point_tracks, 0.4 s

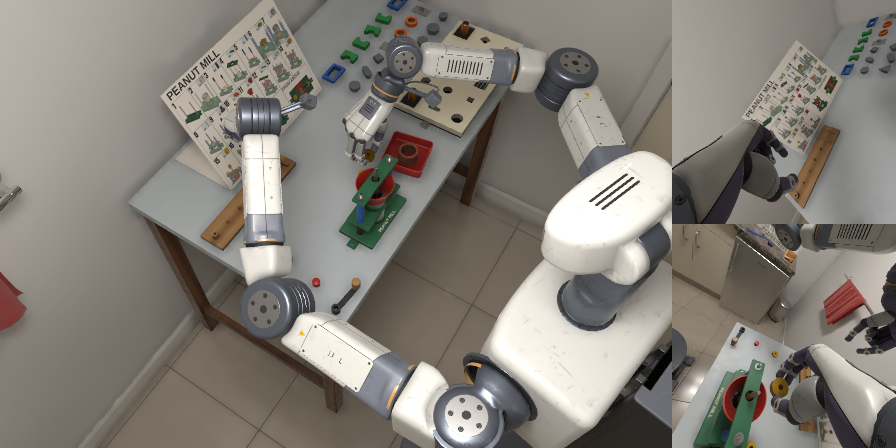R 69 -154 1300, 2 53 85, -73 59 -35, 23, tips 15 29 124, 24 67 125, 7 66 125, -10 43 56, -22 42 51. L -161 -162 1240, 2 53 85, 44 76 -48, 15, tips 15 -25 125, 15 -68 125, 6 -43 74, -10 -40 66, -21 -40 59. Base. Camera 1268, -2 -53 -85
0: (368.6, 114.1, 1.197)
1: (374.0, 146.5, 1.307)
2: (359.8, 157.3, 1.292)
3: (0.015, 0.029, 0.124)
4: (0.024, 0.067, 0.125)
5: (0.007, 0.066, 0.125)
6: (-0.010, 0.043, 0.056)
7: (-0.022, 0.042, 0.051)
10: (248.8, 103.9, 1.138)
11: (260.0, 150.5, 1.231)
12: (253.5, 138.5, 1.248)
13: (0.015, -0.025, 0.125)
14: (0.015, -0.068, 0.125)
15: (0.006, -0.043, 0.074)
16: (-0.010, -0.040, 0.066)
17: (-0.021, -0.040, 0.059)
base: (0.000, 0.000, 0.000)

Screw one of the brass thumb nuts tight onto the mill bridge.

0: (385.0, 106.6, 1.219)
1: (385.2, 139.8, 1.328)
2: (379.4, 148.7, 1.315)
3: (0.016, 0.043, 0.120)
4: (0.023, 0.059, 0.123)
5: (0.006, 0.060, 0.123)
6: (-0.011, 0.043, 0.056)
10: (248.7, 104.0, 1.138)
11: (260.0, 150.5, 1.231)
12: (253.5, 138.5, 1.248)
13: (0.015, -0.026, 0.125)
14: (0.015, -0.069, 0.125)
15: (0.006, -0.044, 0.074)
